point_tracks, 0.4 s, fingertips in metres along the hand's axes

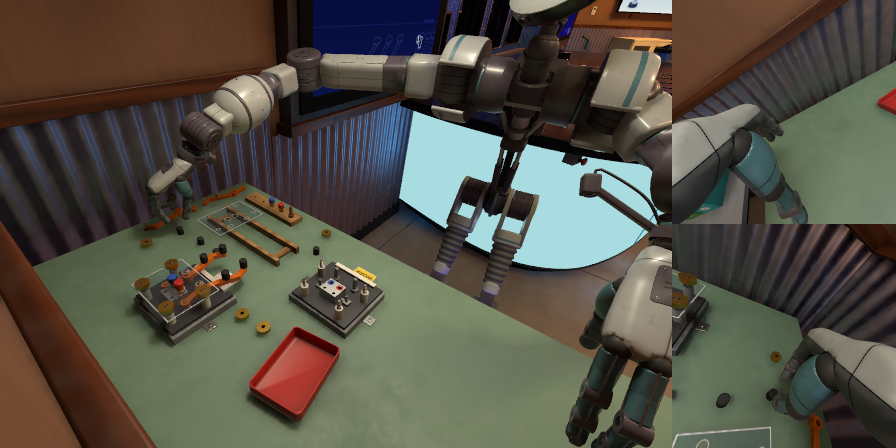R -459 -24 960, -3 83 55, -89 23 -39, 15, tips 22 33 153, 23 83 155, 8 54 93. L 297 182 392, -5 83 56, 55 -45 71, 119, tips 21 14 152, 30 -130 154, 6 -130 154. Base. Camera 600, 4 -83 -56
0: (163.8, 176.6, 0.894)
1: (180.9, 213.4, 0.967)
2: (167.8, 216.1, 0.954)
3 thumb: (0.022, 0.033, 0.153)
4 index: (0.023, 0.083, 0.155)
5 middle: (0.008, 0.054, 0.093)
10: (648.2, 309.2, 0.325)
11: (590.4, 338.5, 0.441)
12: (588.7, 432.5, 0.343)
13 thumb: (0.021, 0.014, 0.152)
14 index: (0.030, -0.130, 0.154)
15 middle: (0.006, -0.130, 0.154)
base: (0.000, 0.000, 0.000)

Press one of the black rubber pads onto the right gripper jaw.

0: (164.8, 180.5, 0.899)
1: (181.8, 216.6, 0.974)
2: (168.8, 219.3, 0.960)
3 thumb: (0.022, 0.034, 0.153)
4 index: (0.023, 0.082, 0.155)
10: (647.9, 309.3, 0.325)
11: (590.2, 338.5, 0.441)
12: (588.4, 432.5, 0.343)
